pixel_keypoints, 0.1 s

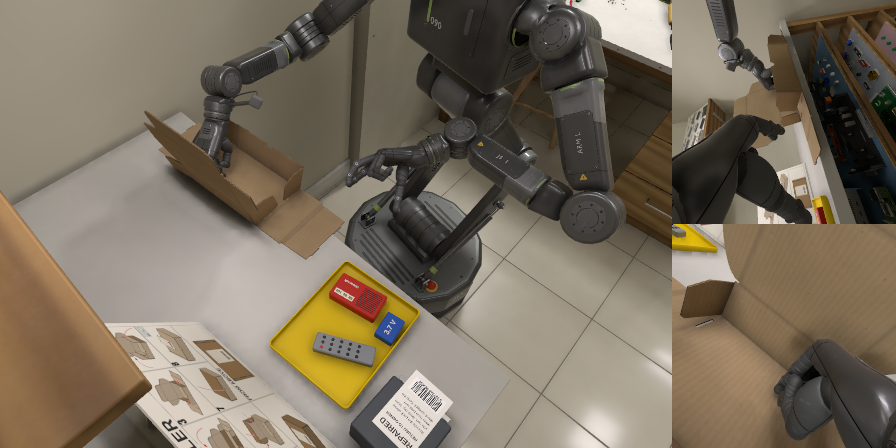R -274 -113 1087, 9 72 69, -43 65 -62, 0, tips 21 44 80, 17 48 125, 6 43 74, -10 40 66, -22 39 60. L 82 -66 991, -50 86 -5, 86 49 -14, 96, tips 15 12 123, 24 -106 124, 7 -106 125, -10 -40 66, -21 -39 60. Base. Camera 1664, 1 -58 -81

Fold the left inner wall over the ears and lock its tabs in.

R373372509391429509386437510t500500500i497514502m500501500r500500500l500500500 L563403539555483520514447527t500499500i500501500m500501500r500500500l499500500 B500500500
